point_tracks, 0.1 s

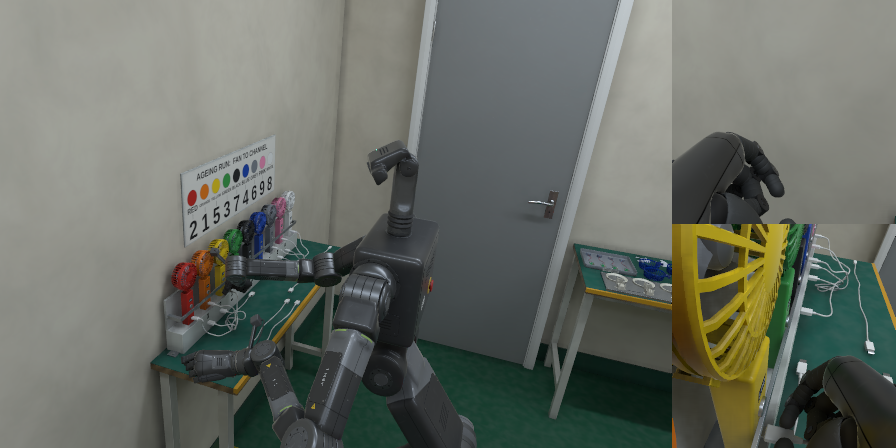R -389 245 1779, -51 72 48, 43 -28 86, 2, tips 16 34 106, 19 57 108, 7 45 63, -10 43 56, -22 42 51. L -366 371 1296, -58 38 72, 81 21 55, 9, tips 17 -30 107, 18 -65 108, 7 -44 74, -10 -40 66, -21 -39 59. Base. Camera 1023, 7 -92 -38
0: (241.2, 268.4, 1.721)
1: (225.6, 291.8, 1.770)
2: (229.3, 289.4, 1.788)
3: (0.016, 0.034, 0.106)
4: (0.019, 0.057, 0.108)
5: (0.007, 0.045, 0.063)
6: (-0.010, 0.043, 0.056)
7: (-0.022, 0.042, 0.051)
10: (214.5, 355.2, 1.210)
11: (201.5, 363.9, 1.304)
12: (190.7, 363.4, 1.288)
13: (0.017, -0.030, 0.107)
14: (0.018, -0.065, 0.108)
15: (0.007, -0.044, 0.074)
16: (-0.010, -0.040, 0.066)
17: (-0.021, -0.039, 0.059)
base: (0.000, 0.000, 0.000)

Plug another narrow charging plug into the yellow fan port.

0: (239.8, 268.2, 1.722)
1: (223.9, 291.1, 1.771)
2: (227.3, 288.9, 1.788)
3: (0.020, 0.054, 0.094)
4: (0.022, 0.038, 0.094)
6: (-0.010, 0.044, 0.055)
10: (214.4, 355.2, 1.210)
11: (201.3, 364.0, 1.304)
12: (190.7, 363.4, 1.289)
14: (0.018, -0.064, 0.107)
